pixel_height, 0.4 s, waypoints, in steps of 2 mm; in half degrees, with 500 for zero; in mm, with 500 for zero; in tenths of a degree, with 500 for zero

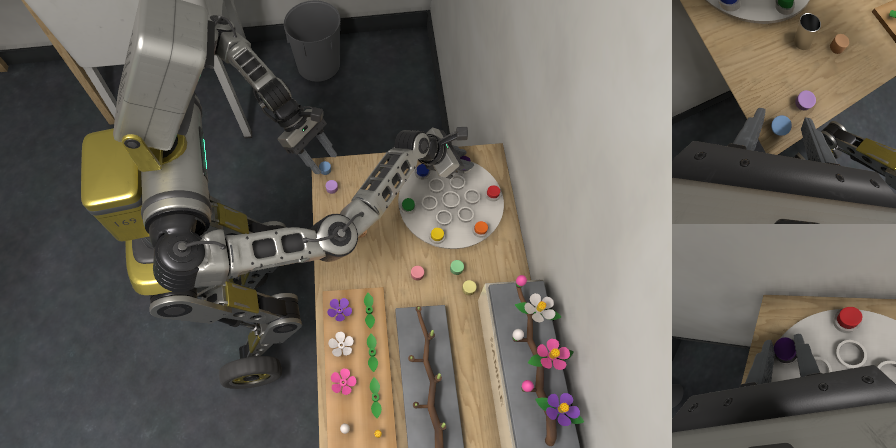R 215 1222 782, 65 72 25, 36 0 -93, 29. L -130 1222 796, 47 79 -39, -64 0 -77, 52. Base. Camera 2066, -7 89 45, 100 8 0

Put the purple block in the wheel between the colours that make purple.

R463160418500500500495 L324164414 B500500500
